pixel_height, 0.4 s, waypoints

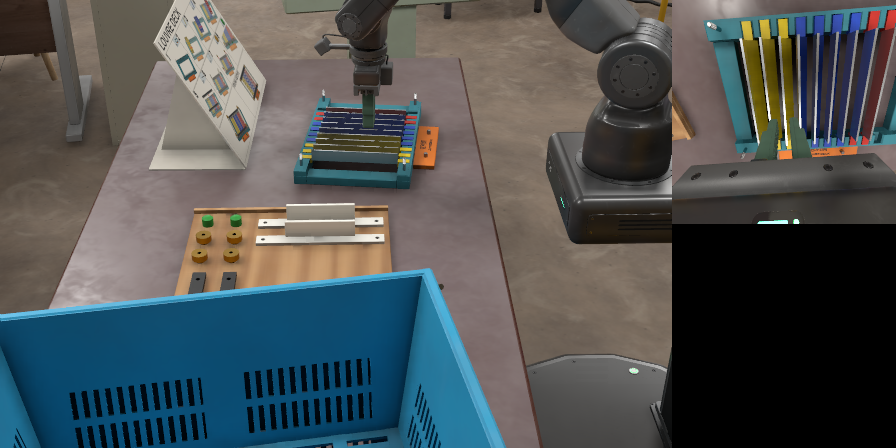R 44 855 1765, 0 100 1, 12 -1 99, 14. Base. Camera 951, -1 53 85, 100 2 0

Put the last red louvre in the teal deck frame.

R360156096499497500500 B500500500
